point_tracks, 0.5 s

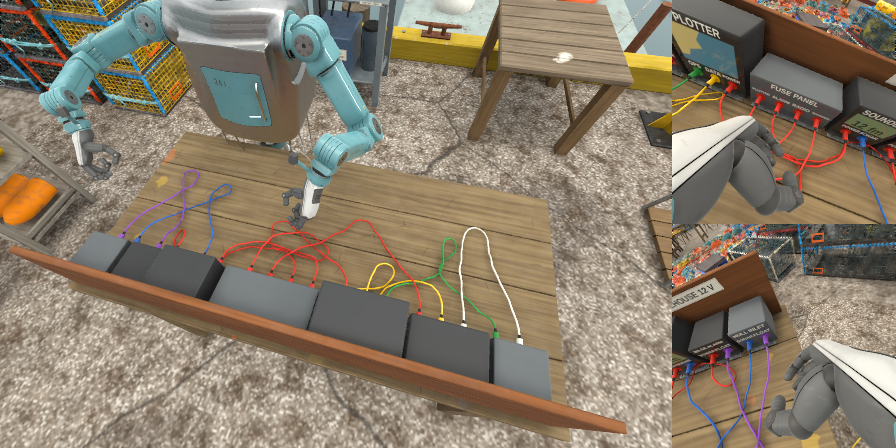R -677 -168 926, 81 46 36, -54 82 18, 15, tips 17 26 106, 17 68 107, 7 44 74. L -141 -35 840, -76 20 62, -27 -96 -2, 14, tips 17 -26 107, 17 -68 108, 6 -43 74. Base. Camera 1672, -3 -51 -86
0: (72.3, 147.4, 0.883)
1: (118.3, 164.0, 0.922)
2: (113.7, 173.5, 0.929)
3: (0.017, 0.026, 0.106)
4: (0.017, 0.068, 0.107)
5: (0.007, 0.044, 0.074)
10: (315.8, 200.2, 0.766)
11: (283.3, 204.7, 0.840)
12: (286.6, 216.4, 0.841)
13: (0.017, -0.026, 0.107)
14: (0.017, -0.068, 0.108)
15: (0.006, -0.043, 0.074)
base: (0.000, 0.000, 0.000)

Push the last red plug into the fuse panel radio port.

0: (72.1, 147.5, 0.883)
1: (118.2, 164.1, 0.922)
2: (113.6, 173.7, 0.929)
4: (0.017, 0.069, 0.108)
10: (318.1, 198.8, 0.765)
11: (285.0, 199.6, 0.838)
12: (287.4, 211.7, 0.840)
15: (0.006, -0.044, 0.074)
